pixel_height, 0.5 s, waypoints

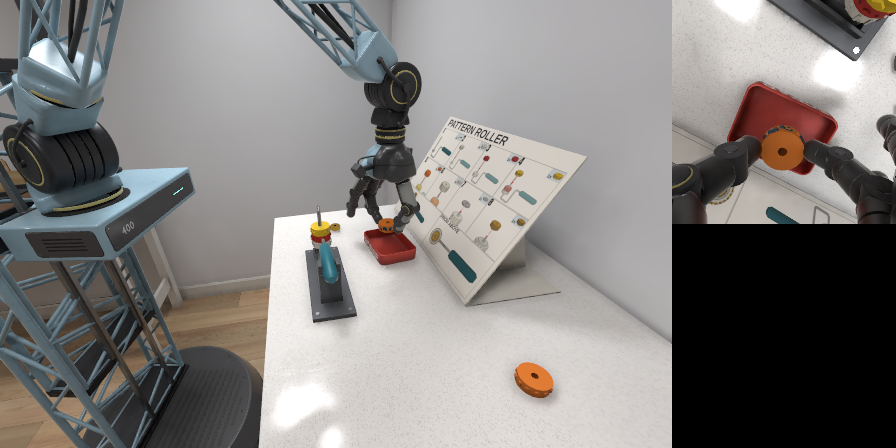R 100 318 613, -1 100 0, -61 0 79, 38, tips 0 -33 176, 30 94 177, 0 28 178, -30 96 176. Base. Camera 404, -3 47 88, 100 6 0

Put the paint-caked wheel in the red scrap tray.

R390231052500501500486t500512497i500500500m500482495r500499500 B500500500
